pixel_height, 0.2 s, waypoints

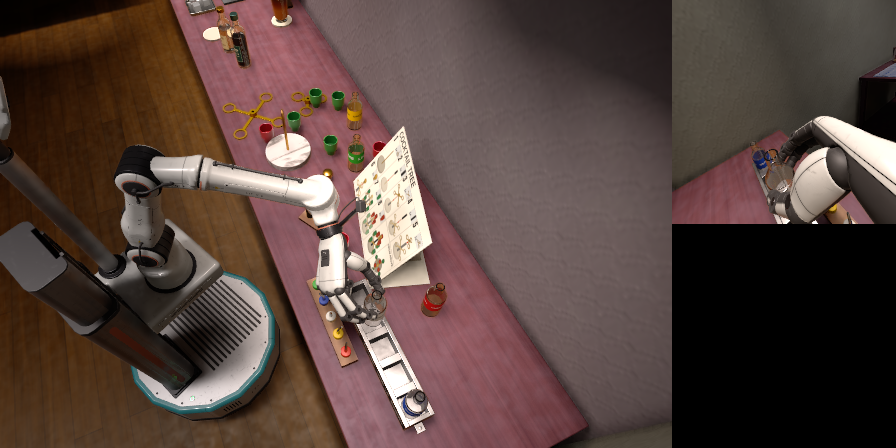R 81 998 402, 68 66 -32, -43 1 -90, 47, tips 21 33 176, 34 101 178, 9 103 178, -14 60 79, -31 60 72. Base. Camera 1235, -1 85 53, 100 1 0

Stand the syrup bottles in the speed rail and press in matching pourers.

R383320228499509499485t501521495i499489498m500488497r500500500l501500500 B500500500
